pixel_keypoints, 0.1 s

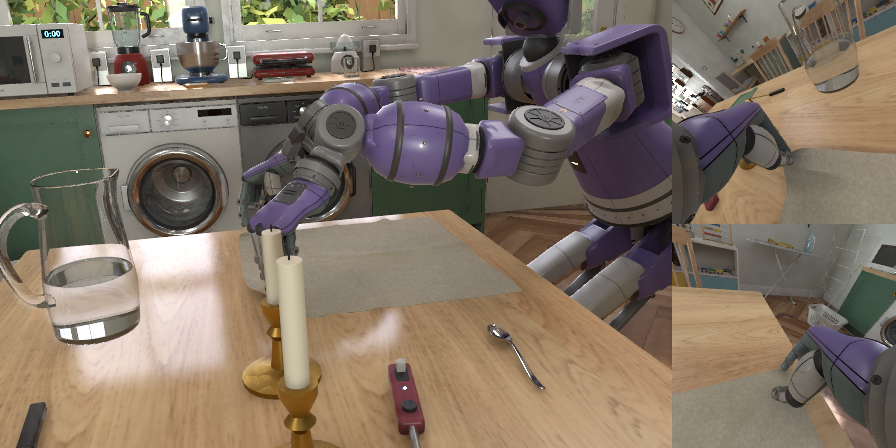R -153 -6 1170, -15 99 0, -89 -13 44, 17, tips 14 25 124, 16 69 126, 7 44 74, -10 40 66. L -84 77 833, -4 98 21, 65 -13 75, 0, tips 15 -39 125, 16 -52 126, 7 -45 63, -10 -43 56. Camera 375, -4 -95 -30

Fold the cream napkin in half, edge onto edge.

R431408497430503494412498498t500498501i499502500m500500500r500500500 L439453500444581502431586498t501488496i502510497m500500500r500500500
